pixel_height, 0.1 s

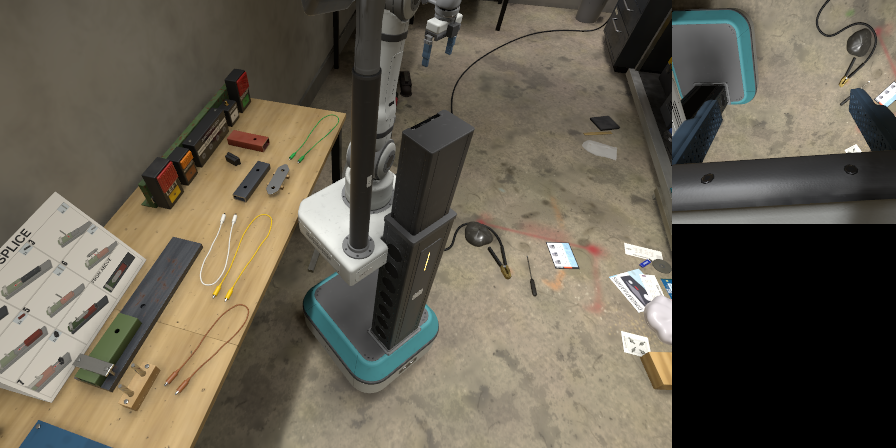R 313 638 1211, -1 100 1, 76 0 65, 104. Base. Camera 985, -1 77 63, 100 2 0

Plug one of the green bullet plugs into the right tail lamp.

R421062325504478503460 B500500500
